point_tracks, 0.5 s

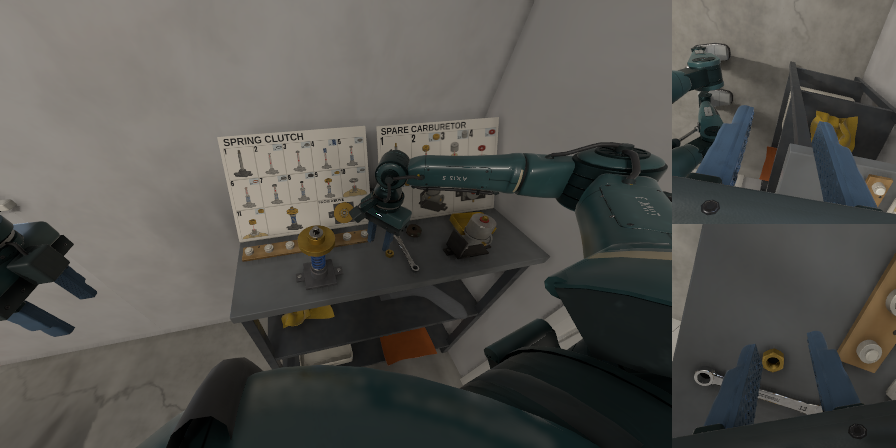R 111 45 585, -1 73 68, -74 -46 49, 35. L -381 123 323, 0 74 67, -20 -66 72, 46. Base. Camera 504, 0 -74 -68
0: (384.9, 204.0, 0.504)
1: (386.6, 245.8, 0.572)
2: (369.0, 235.2, 0.599)
10: (-17.5, 254.3, 0.242)
11: (84.5, 288.3, 0.347)
12: (54.8, 331.0, 0.299)
base: (0.000, 0.000, 0.000)

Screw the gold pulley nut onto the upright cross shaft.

0: (399.4, 212.2, 0.540)
1: (400.2, 249.0, 0.612)
2: (381.1, 241.4, 0.632)
10: (-17.3, 254.1, 0.242)
11: (84.5, 288.1, 0.347)
12: (54.8, 330.8, 0.299)
